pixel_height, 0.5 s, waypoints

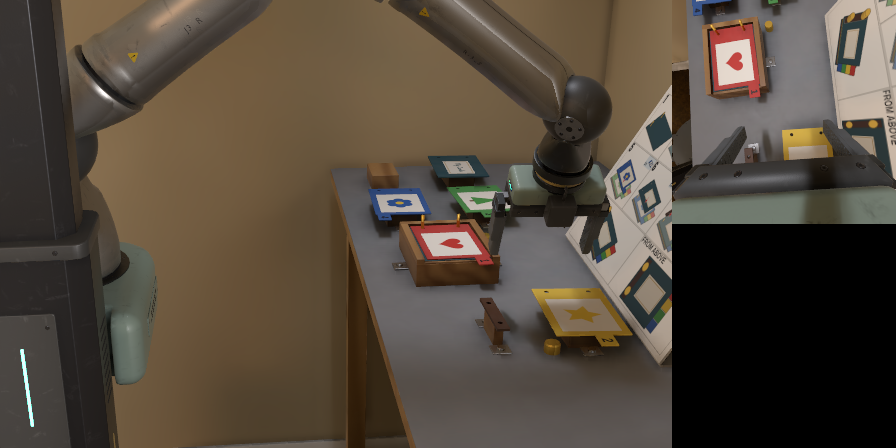R 267 437 1089, -2 90 44, 100 0 4, 110. Base. Camera 535, 0 35 94, 100 0 0

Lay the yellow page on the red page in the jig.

R582283069501501500500 B500500500
